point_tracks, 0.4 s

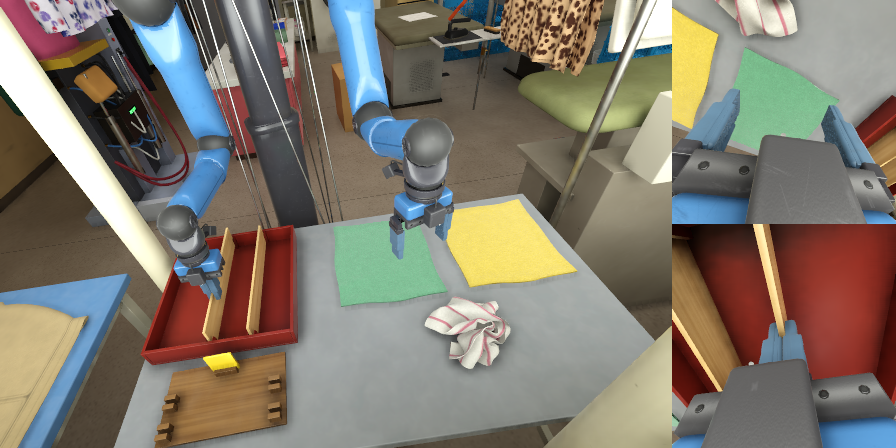R -303 173 815, 12 79 60, -99 15 0, 5. L 171 36 665, 12 74 66, -91 35 -23, 94. Base. Camera 708, -12 -74 -66
0: (195.5, 257.3, 0.743)
1: (218.7, 291.2, 0.815)
2: (208.9, 292.8, 0.815)
10: (422.4, 193.4, 0.586)
11: (394.6, 250.7, 0.652)
12: (442.2, 230.6, 0.678)
base: (0.000, 0.000, 0.000)

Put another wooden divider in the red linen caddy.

0: (197.2, 260.4, 0.749)
1: (219.2, 293.9, 0.822)
2: (211.3, 295.1, 0.822)
10: (422.4, 193.4, 0.586)
11: (394.6, 250.7, 0.653)
12: (442.1, 230.6, 0.679)
